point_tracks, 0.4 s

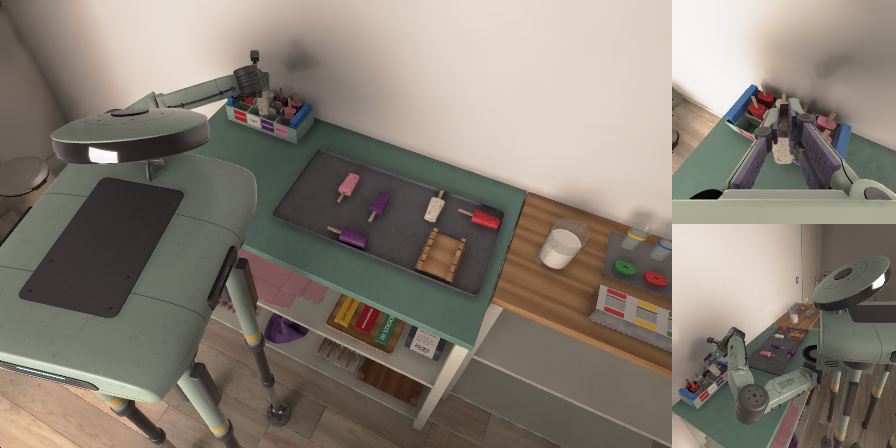R -237 -454 1507, -1 -27 96, 100 1 1, 9. Base. Camera 1124, 2 -61 -79
0: (255.0, 80.3, 1.391)
1: (256.2, 81.1, 1.506)
2: (265.3, 81.2, 1.507)
base: (0.000, 0.000, 0.000)

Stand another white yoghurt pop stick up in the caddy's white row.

0: (236.5, 76.0, 1.427)
1: (251.7, 65.6, 1.525)
2: (259.0, 67.4, 1.519)
